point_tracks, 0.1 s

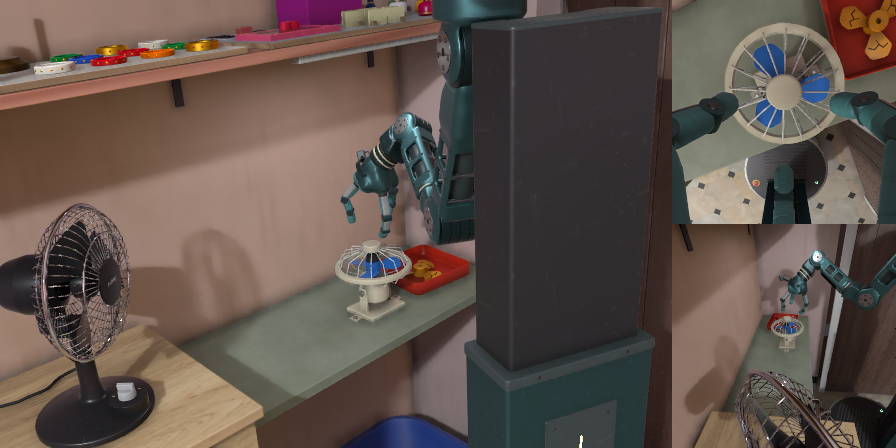R 88 -9 1540, -1 83 56, 98 11 -15, 84, tips 0 -51 152, 44 25 152, -44 25 152. Base. Camera 1549, -9 -94 -34
0: (375.4, 173.5, 1.473)
1: (350.8, 216.6, 1.547)
2: (395.9, 221.6, 1.532)
3: (0.000, -0.051, 0.152)
4: (0.044, 0.025, 0.152)
5: (-0.044, 0.025, 0.152)
base: (0.000, 0.000, 0.000)

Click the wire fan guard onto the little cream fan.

0: (381.2, 169.6, 1.437)
1: (352.9, 208.0, 1.523)
2: (398.7, 216.6, 1.509)
4: (0.043, 0.025, 0.153)
